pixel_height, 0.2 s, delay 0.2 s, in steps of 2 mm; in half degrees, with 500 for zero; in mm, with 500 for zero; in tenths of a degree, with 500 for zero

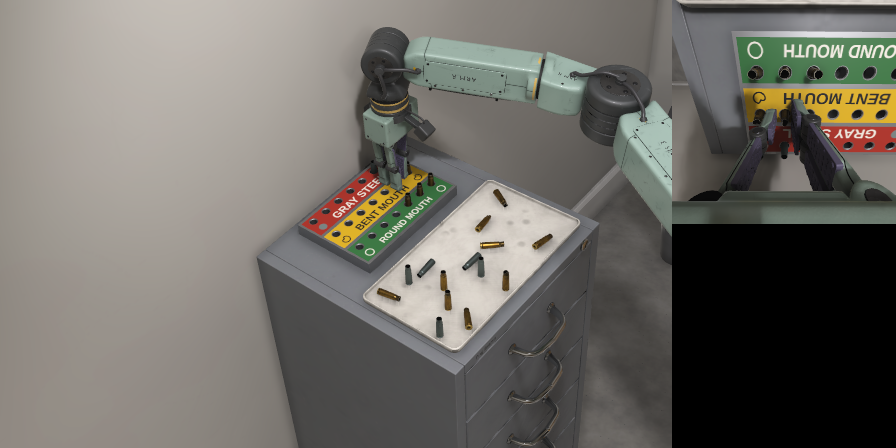R -17 1174 1374, 0 100 0, -66 0 -75, 19. Base. Camera 1998, -7 68 73, 99 10 0

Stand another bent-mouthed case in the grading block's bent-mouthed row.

R405170426500500500500 B500500500
